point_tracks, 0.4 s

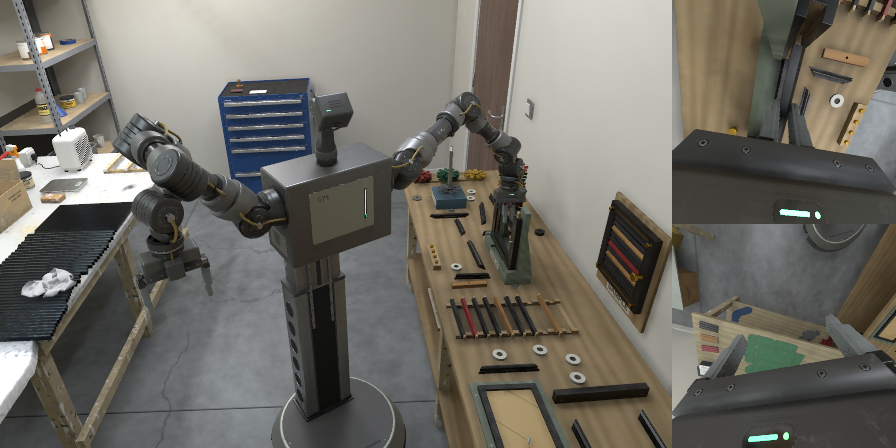R -323 156 1059, 5 87 49, 86 -29 42, 110. L 670 -17 1989, 5 95 30, -100 4 2, 13. Base. Camera 2001, -5 -87 -49
0: (167.0, 249.5, 1.000)
1: (147.5, 309.5, 1.032)
2: (209.6, 287.6, 1.086)
10: (508.8, 188.5, 1.953)
11: (502.8, 218.7, 1.989)
12: (511.4, 218.3, 1.988)
base: (0.000, 0.000, 0.000)

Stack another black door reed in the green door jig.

0: (167.3, 249.9, 0.999)
1: (147.8, 309.9, 1.032)
2: (209.9, 288.0, 1.086)
10: (506.3, 207.6, 1.992)
11: (502.1, 236.7, 2.029)
12: (507.3, 236.5, 2.028)
